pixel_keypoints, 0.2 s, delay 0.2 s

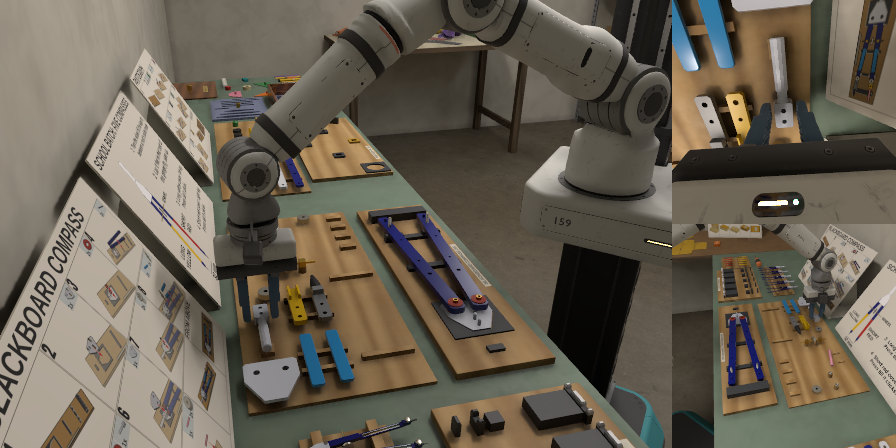R -112 127 842, 2 90 44, -97 11 -19, 30. Base. Camera 511, -1 -90 -44

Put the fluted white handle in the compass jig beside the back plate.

R419523503441625502408632502 B500500500
